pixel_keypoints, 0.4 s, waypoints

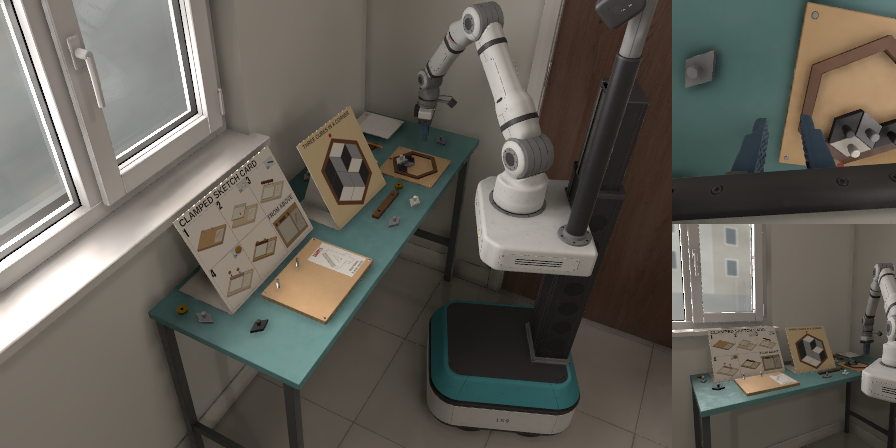R 324 -324 2230, 1 79 62, -27 60 -76, 30. Base. Camera 1231, -1 -78 -63

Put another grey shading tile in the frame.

R608309532607347530602356532 B500500500
